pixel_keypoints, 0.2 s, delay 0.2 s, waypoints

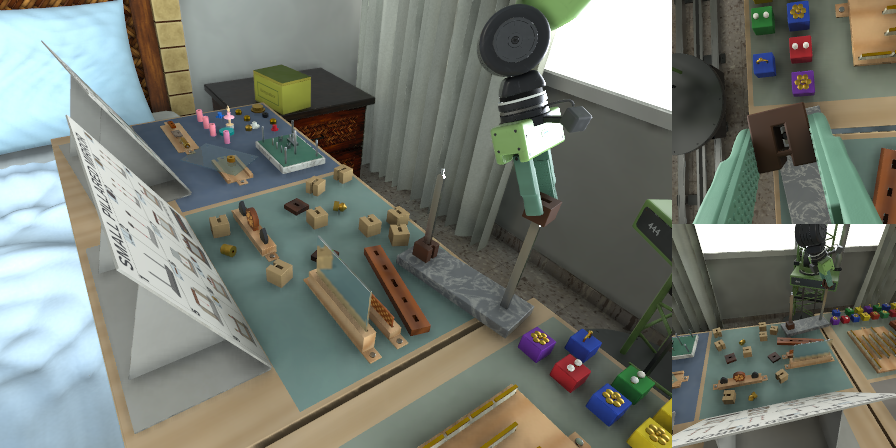R 307 -21 651, 28 93 22, -75 36 -56, 34. Base. Camera 585, 4 -81 -59

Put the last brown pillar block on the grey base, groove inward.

R681391533699501517693508547 B500500500
